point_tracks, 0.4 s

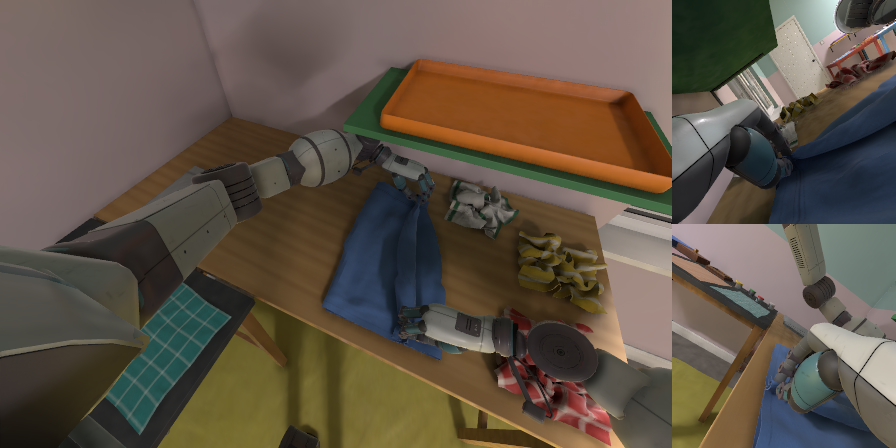R 167 243 562, -38 43 82, -82 -57 -8, 0, tips 21 53 151, 31 69 154, 6 68 153. L 269 -82 821, 45 71 54, -78 2 62, 0, tips 22 -52 151, 31 -71 154, 6 -68 153. Base. Head 26 52. Camera 631, 0 -62 -78
0: (450.2, 326.8, 0.463)
1: (413.2, 333.9, 0.563)
2: (406.1, 329.1, 0.561)
3: (0.021, 0.053, 0.151)
4: (0.031, 0.069, 0.154)
5: (0.006, 0.068, 0.153)
10: (406.3, 167.3, 0.756)
11: (414.2, 198.0, 0.827)
12: (420.3, 197.5, 0.814)
13: (0.022, -0.052, 0.151)
14: (0.031, -0.071, 0.154)
15: (0.006, -0.068, 0.153)
base: (0.000, 0.000, 0.000)
head: (0.449, 0.901)

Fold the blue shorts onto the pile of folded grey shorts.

0: (450.9, 327.8, 0.461)
1: (417.3, 336.7, 0.561)
2: (409.8, 331.9, 0.560)
3: (0.025, 0.075, 0.141)
4: (0.029, 0.052, 0.146)
5: (0.007, 0.062, 0.150)
10: (408.0, 167.5, 0.753)
11: (415.8, 198.3, 0.824)
12: (421.9, 197.8, 0.812)
13: (0.025, -0.075, 0.141)
14: (0.029, -0.052, 0.146)
15: (0.007, -0.062, 0.150)
